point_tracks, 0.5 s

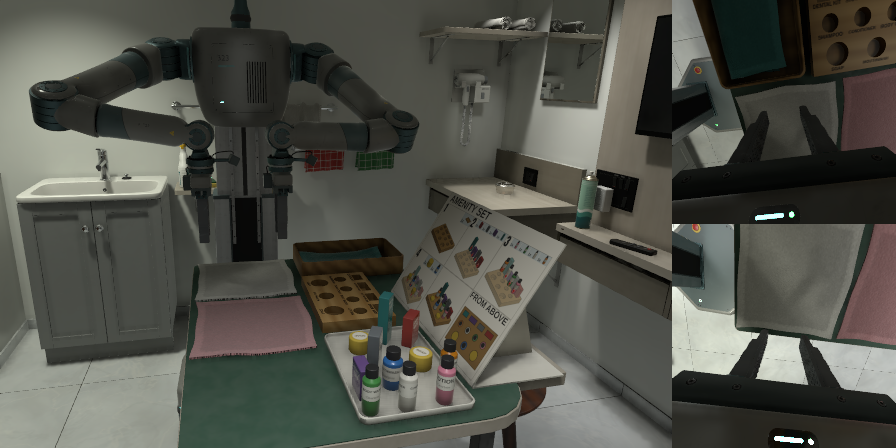R -345 28 1280, -2 96 28, 22 28 -93, 53. L -149 19 1324, -2 96 28, 23 27 -93, 52. Base. Camera 525, 2 -96 -28
0: (201.1, 188.9, 1.246)
1: (204.3, 229.5, 1.314)
2: (203.5, 237.9, 1.246)
10: (279.6, 186.7, 1.291)
11: (281.9, 233.9, 1.290)
12: (278.6, 226.3, 1.358)
base: (0.000, 0.000, 0.000)

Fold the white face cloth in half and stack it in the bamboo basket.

0: (201.8, 197.4, 1.252)
1: (204.9, 237.4, 1.320)
2: (204.1, 246.1, 1.253)
10: (279.9, 194.8, 1.297)
11: (282.1, 241.9, 1.297)
12: (278.9, 233.8, 1.364)
base: (0.000, 0.000, 0.001)
